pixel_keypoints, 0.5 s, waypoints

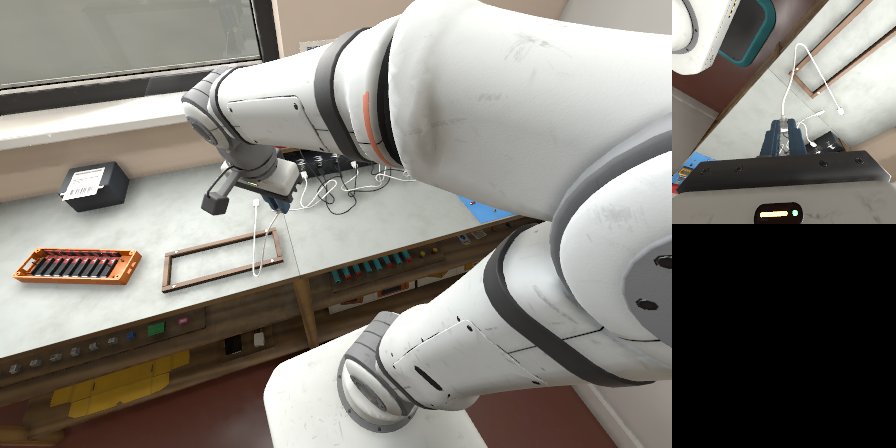R -106 -36 515, 9 43 90, -93 -29 24, 11. Base. Camera 572, 0 -64 -77

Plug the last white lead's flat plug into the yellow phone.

R489350809493404761485406745 B500500500
